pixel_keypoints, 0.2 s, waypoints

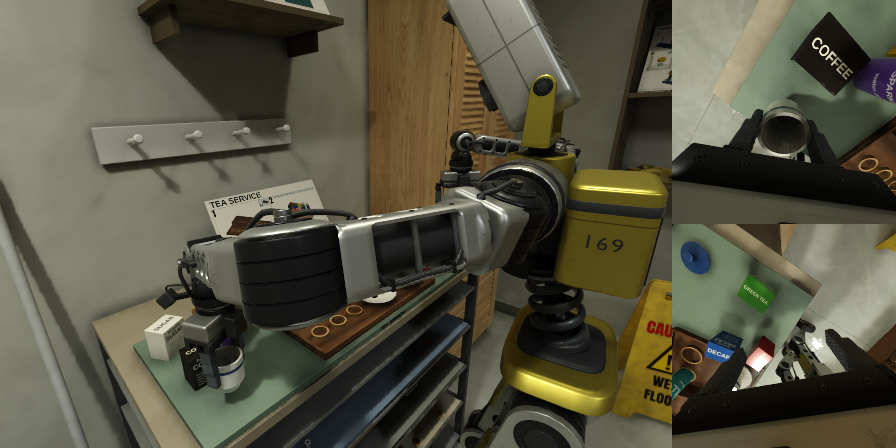R 386 -49 1076, 4 95 32, 100 -3 -4, 110. L -191 249 593, 4 95 31, 34 -30 89, 57. Base. Camera 501, -4 -95 -31

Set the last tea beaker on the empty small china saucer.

R622420500 L412592572431661560410696576
